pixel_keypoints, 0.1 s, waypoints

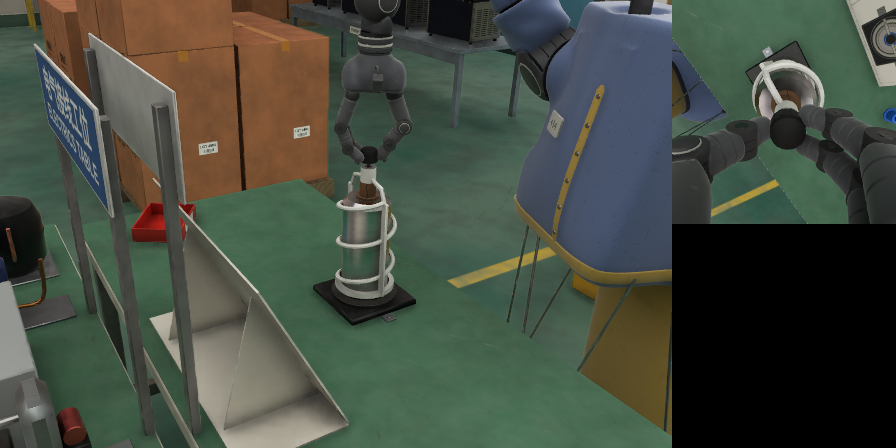R 64 -135 1190, -2 90 43, -100 -3 3, 21, tips 0 -21 176, 15 22 178, -15 21 178. Camera 720, 1 -90 -44

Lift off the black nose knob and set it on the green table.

R535292501540389501526388501t500518493i500487496m500485495
